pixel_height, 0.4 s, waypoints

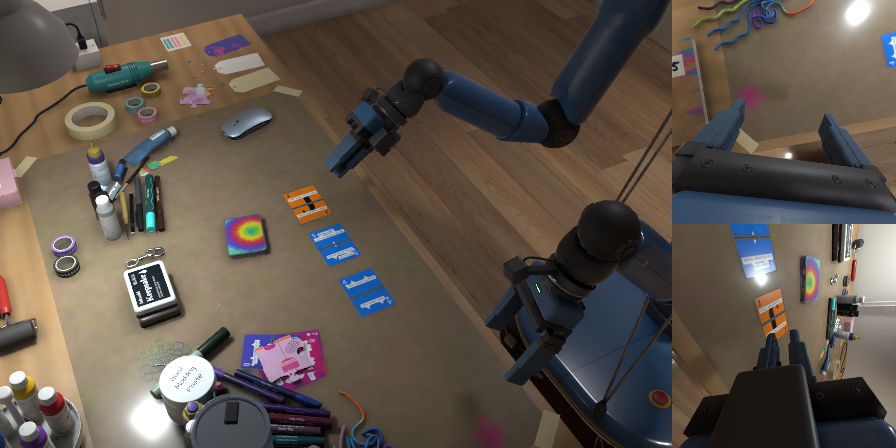R -13 873 1021, -71 61 -34, -55 -79 -26, 16. L 228 844 594, -47 86 -18, -10 15 98, 94. Camera 944, -1 71 71, 100 1 0

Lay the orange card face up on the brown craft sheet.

R345132140500500500500 L506346099
